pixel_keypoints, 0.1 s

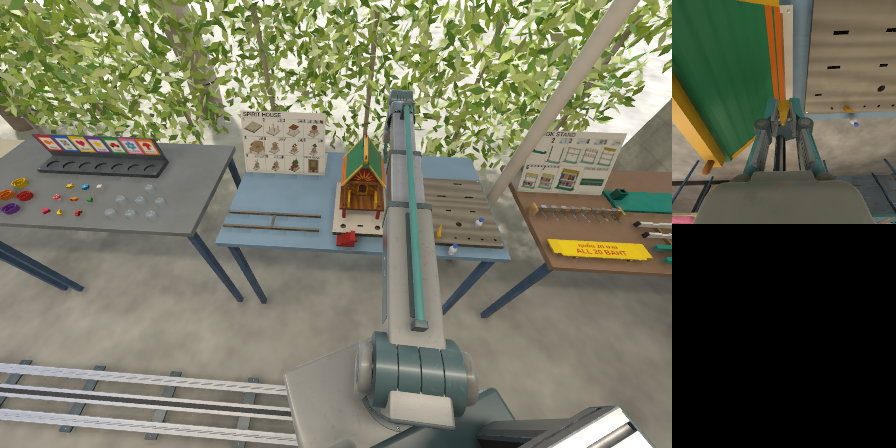R 209 -256 1023, 0 61 79, 100 5 -4, 14. Base. Camera 909, 0 -61 -79

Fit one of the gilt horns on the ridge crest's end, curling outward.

R546331489539374490544375491 B500500500
